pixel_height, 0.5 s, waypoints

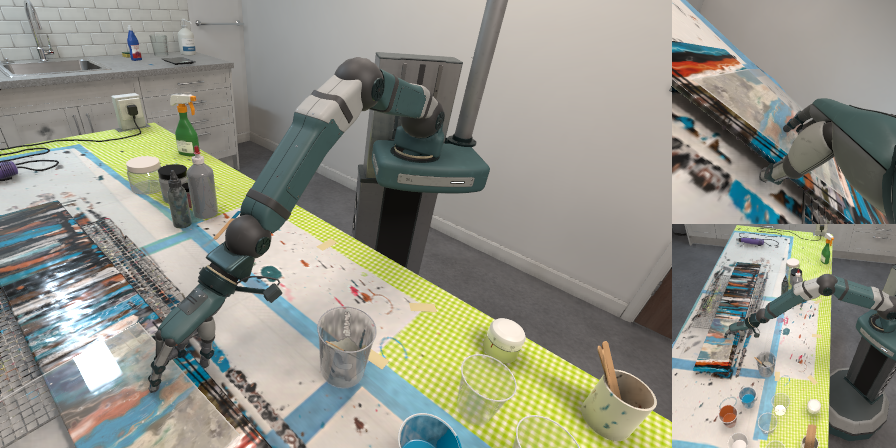R -214 528 372, -14 96 -23, -63 -26 -73, 46, tips 15 7 126, 15 92 126, 6 44 71. Camera 561, 3 53 85, 100 -6 0

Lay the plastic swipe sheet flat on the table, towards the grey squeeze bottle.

R209353030501500499511t500491499i501505499m500500503
